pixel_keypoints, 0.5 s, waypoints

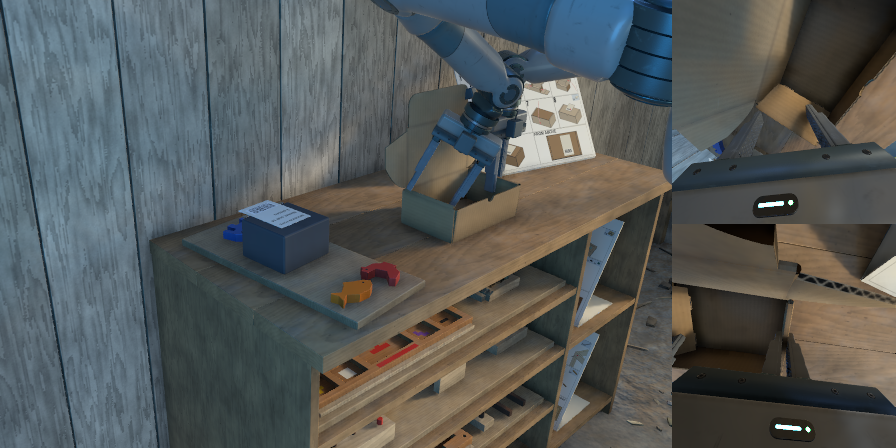R 352 -87 1518, -3 91 41, 74 -25 63, 8. L 196 -60 1382, -42 77 47, 87 50 -3, 80. Base. Camera 583, 3 -91 -41

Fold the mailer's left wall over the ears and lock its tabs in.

R661369502652447504657445500 L622392489609480492575437508 B500500500
